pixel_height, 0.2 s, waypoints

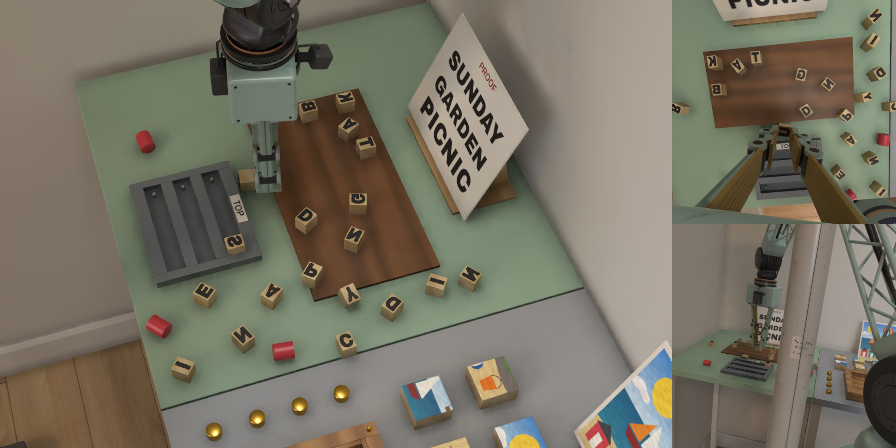R -79 1189 940, 0 100 1, 9 1 -100, 23. Camera 1274, 1 81 58, 100 -1 0

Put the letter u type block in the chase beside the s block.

R255176085499541501489
